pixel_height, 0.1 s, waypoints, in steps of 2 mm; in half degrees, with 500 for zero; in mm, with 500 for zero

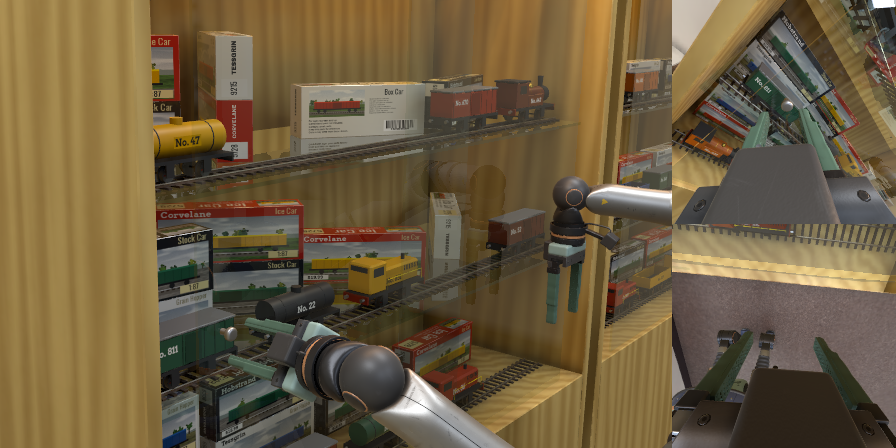R 442 556 1695, 0 100 0, 64 0 77, 80. L -102 400 1074, -64 13 76, 37 -81 45, 38. Camera 1647, 0 23 97, 100 -2 0

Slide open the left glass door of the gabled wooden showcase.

R561310545 L243342623499501500496
